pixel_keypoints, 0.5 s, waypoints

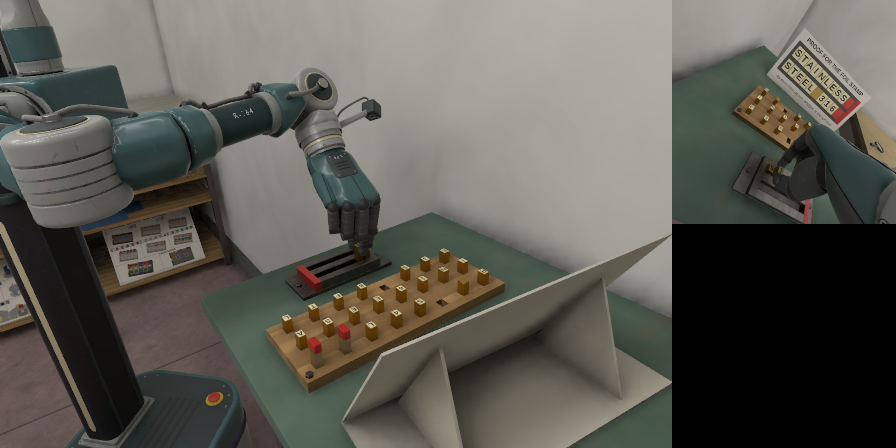R 33 29 651, 6 90 44, 49 36 -79, 1, tips 15 35 124, 16 57 125, 7 44 67, -10 42 59, -21 41 54. Camera 353, -9 -90 -43

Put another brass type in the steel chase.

R520420509521532505526538510t501506498i501495498m500500500r500500500l501500500
